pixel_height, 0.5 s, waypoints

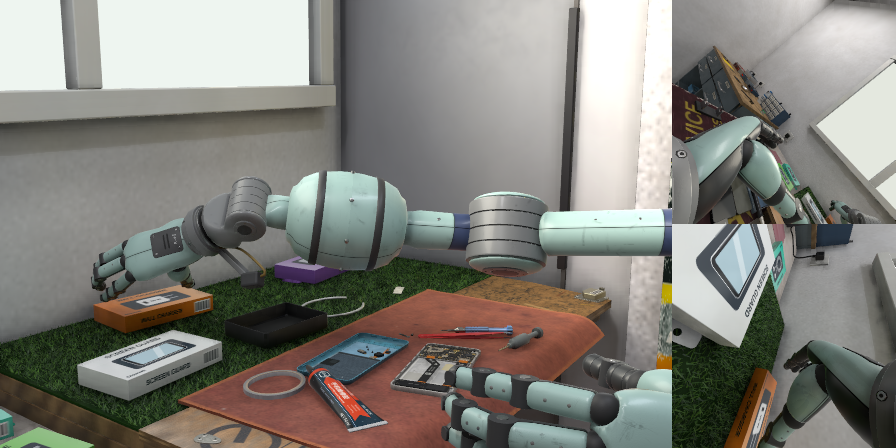R -263 282 1043, -32 57 75, -92 1 -40, 96, tips 15 -12 123, 21 102 126, 4 106 125, -13 107 122. L 124 186 463, -52 2 86, 85 9 51, 96, tips 15 12 123, 21 -106 124, 4 -106 125, -13 -107 122. Camera 344, 0 18 98, 100 1 0

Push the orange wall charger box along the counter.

R146312023500500500500t500500500i500504498m500500500 L535377158500500500500
